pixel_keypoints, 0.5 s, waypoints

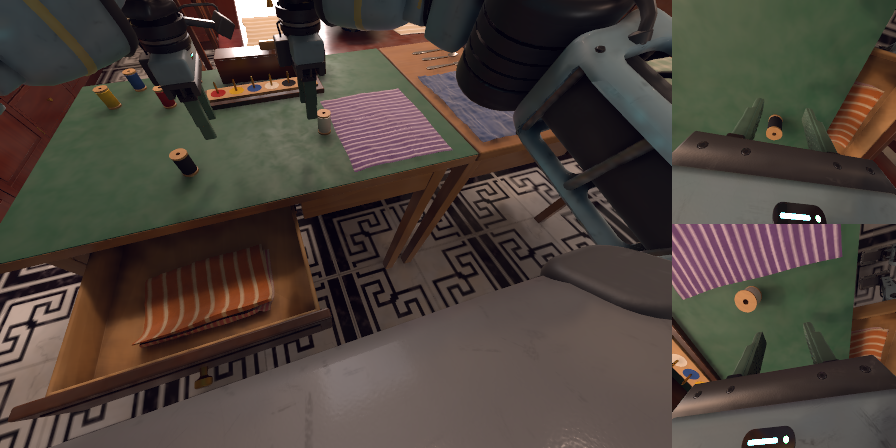R -57 -246 460, -1 54 84, 29 80 -52, 53. L -244 -194 428, 0 54 84, 30 80 -52, 55. Base. Camera 1139, 0 -54 -84

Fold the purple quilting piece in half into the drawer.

R464209500 L334234499 B510414501
